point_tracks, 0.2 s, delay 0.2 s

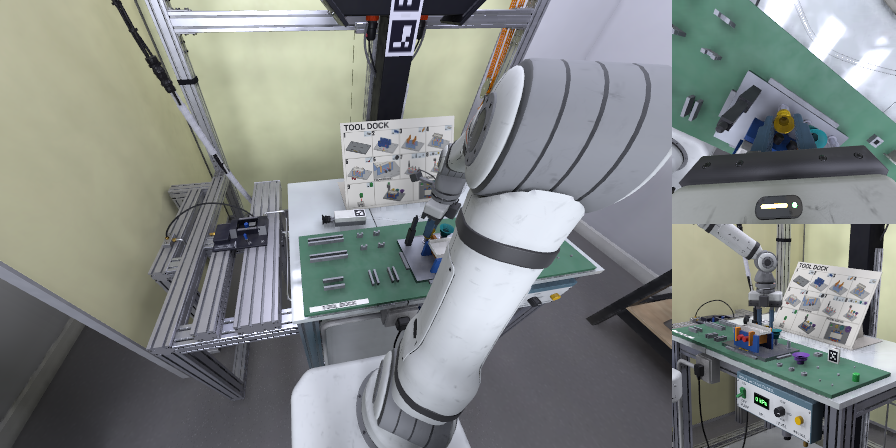R 277 17 678, 1 71 70, 65 -54 53, 28. Camera 562, 0 -72 -69
0: (442.2, 196.3, 0.594)
1: (425.8, 233.3, 0.665)
2: (432.8, 224.4, 0.691)

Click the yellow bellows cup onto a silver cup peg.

0: (440.5, 200.8, 0.604)
1: (425.2, 235.8, 0.678)
2: (430.8, 228.6, 0.698)
